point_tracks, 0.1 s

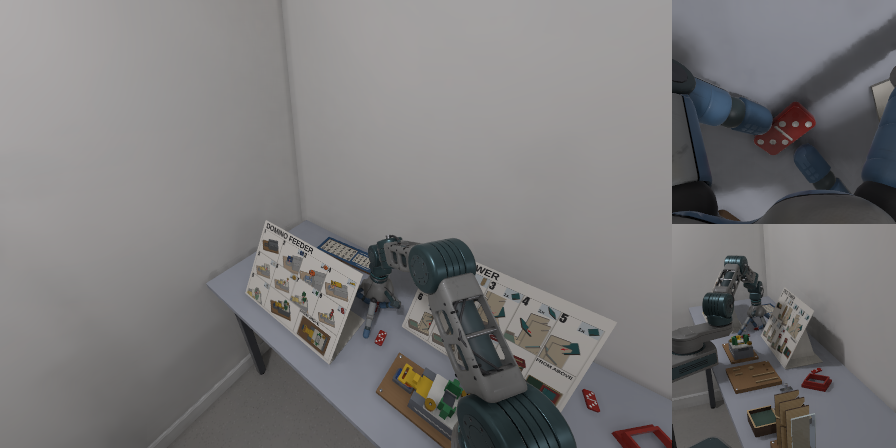R 141 306 926, 0 81 58, -94 -20 28, 31, tips 0 -25 128, 126 0 136, 0 25 128, -126 0 136. Base. Camera 778, 0 -81 -58
0: (376.6, 284.2, 0.856)
1: (380.3, 308.2, 0.919)
2: (366.7, 304.1, 0.933)
3: (0.000, -0.025, 0.128)
4: (0.126, 0.000, 0.136)
5: (0.000, 0.025, 0.128)
6: (-0.126, 0.000, 0.136)
base: (0.000, 0.000, 0.000)

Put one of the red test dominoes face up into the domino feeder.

0: (376.4, 285.9, 0.861)
1: (379.8, 309.7, 0.924)
2: (366.7, 305.8, 0.937)
3: (0.000, -0.024, 0.128)
4: (0.124, 0.000, 0.138)
5: (0.000, 0.023, 0.128)
6: (-0.124, 0.000, 0.139)
